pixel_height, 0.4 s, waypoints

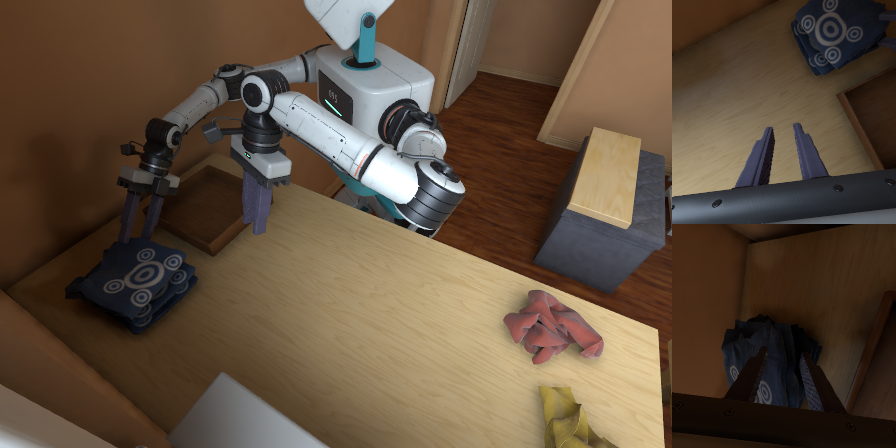R -488 616 569, -32 74 -59, 35 67 66, 49. L -164 488 489, -20 97 -16, -64 -1 77, 30. Base. Camera 690, 0 71 70, 100 0 0

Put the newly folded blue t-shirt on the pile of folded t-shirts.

R135237071500500500501 L254222201500500499500 B500500500
